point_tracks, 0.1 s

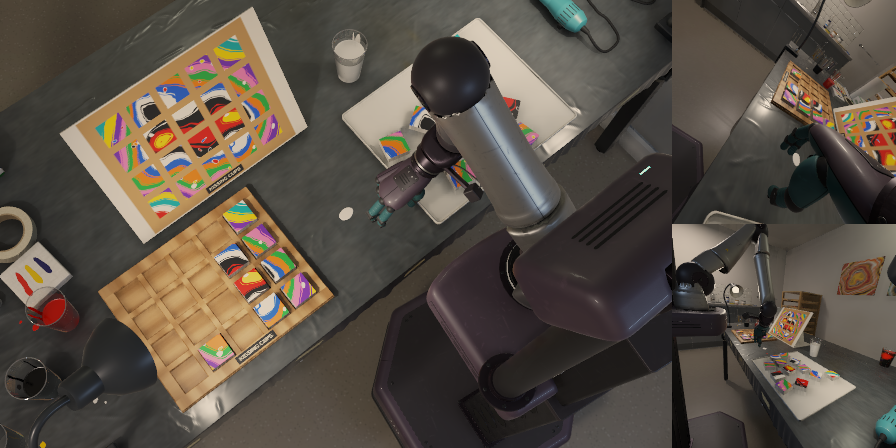R 121 -26 1468, 0 33 94, -86 48 -17, 56, tips 14 15 124, 22 86 126, 4 86 126, -10 43 56, -22 42 51. Base. Camera 1448, 0 -34 -94
0: (402.2, 186.5, 1.355)
1: (413.2, 200.5, 1.475)
2: (380.3, 219.0, 1.462)
3: (0.014, 0.015, 0.124)
4: (0.022, 0.086, 0.126)
5: (0.004, 0.086, 0.126)
6: (-0.010, 0.043, 0.056)
7: (-0.022, 0.042, 0.051)
base: (0.000, 0.000, 0.000)

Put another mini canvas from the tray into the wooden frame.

0: (430.7, 166.1, 1.370)
1: (440.2, 181.8, 1.489)
2: (407.4, 199.5, 1.477)
5: (0.005, 0.086, 0.126)
